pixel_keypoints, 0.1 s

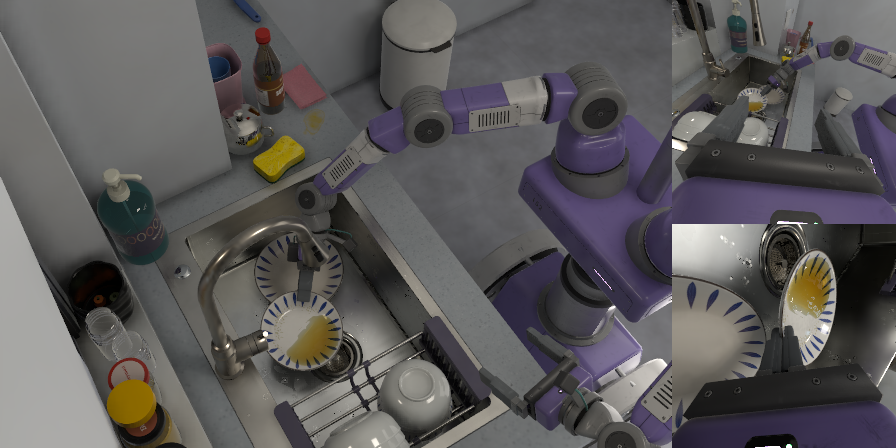R -71 157 1720, -13 96 26, 8 27 -96, 5. L 275 210 1225, -58 -45 68, 77 -56 29, 94. Camera 1634, -2 -53 -85

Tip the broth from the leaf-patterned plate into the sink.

R475523494469597496469602499 L732766500
